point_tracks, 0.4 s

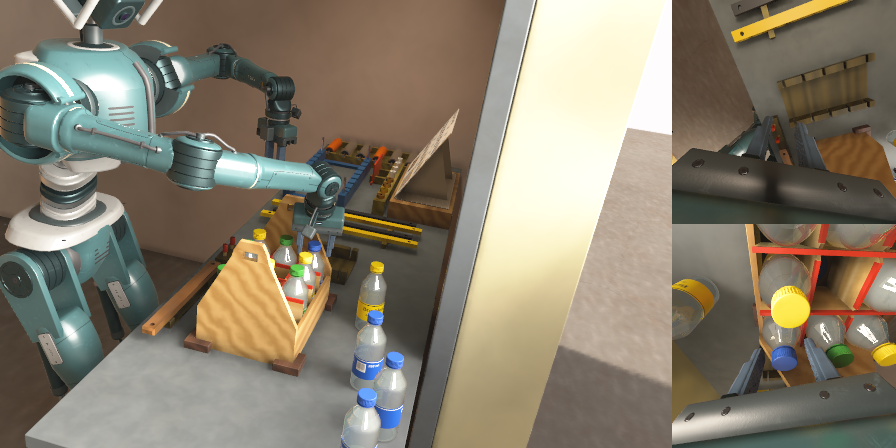R -50 58 1415, -12 72 69, -99 -10 -6, 56. L -168 -158 1655, -12 91 40, 71 36 -60, 32. Base. Camera 1539, 12 -91 -40
0: (318.2, 210.0, 1.332)
1: (329.5, 249.7, 1.417)
2: (296.8, 246.3, 1.412)
10: (276.6, 121.3, 1.607)
11: (279.3, 167.5, 1.639)
12: (266.8, 161.7, 1.670)
base: (0.000, 0.000, 0.000)

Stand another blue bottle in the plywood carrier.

0: (320.2, 197.1, 1.322)
1: (331.1, 238.6, 1.405)
2: (298.1, 235.8, 1.398)
